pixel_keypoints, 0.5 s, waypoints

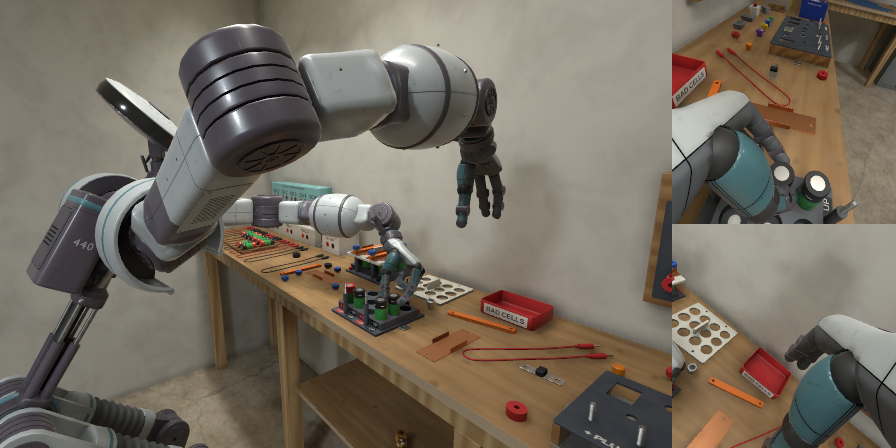R 308 -20 799, 3 98 21, 70 -17 70, 119, tips 21 -14 152, 30 130 154, 6 130 155. L 153 193 963, -39 87 -31, -86 -21 47, 12, tips 17 -34 153, 24 -78 154, 9 -55 79. Base. Camera 464, -3 -98 -20

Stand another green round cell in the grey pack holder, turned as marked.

R641402500 L571547500550604502563610498t500502500i500498500m500500500
